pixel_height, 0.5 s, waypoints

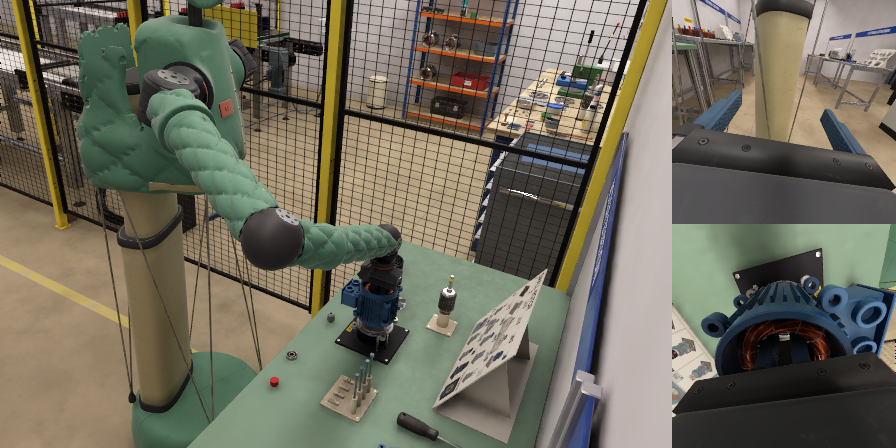R 186 904 1222, 1 100 0, -88 1 47, 16. L -402 1040 1886, -52 -4 -86, -85 10 51, 110. Base. Camera 1036, 3 47 88, 100 -7 0

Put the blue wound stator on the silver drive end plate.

R377299140501500501540 L218221000 B500500500
